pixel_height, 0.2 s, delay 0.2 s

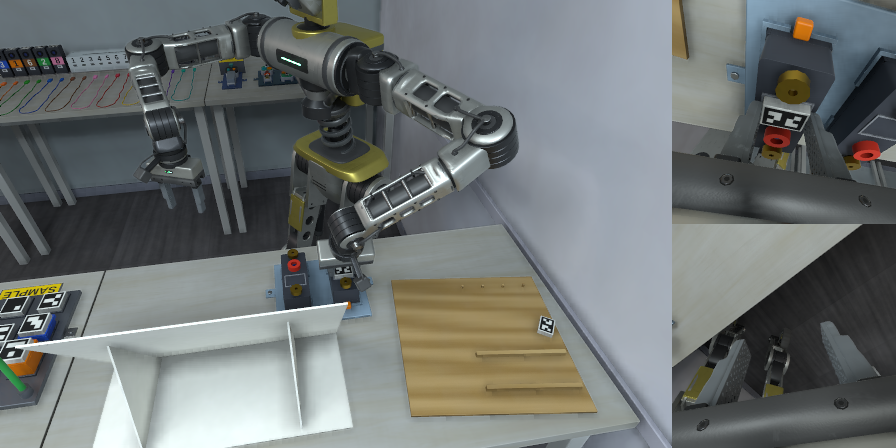R -369 612 832, 0 100 0, -97 0 25, 68. L 0 693 689, -5 91 40, -99 0 -13, 40. Base. Camera 772, -2 63 77, 100 2 0

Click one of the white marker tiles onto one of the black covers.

R185204160 L342270073500500501488 B500500500
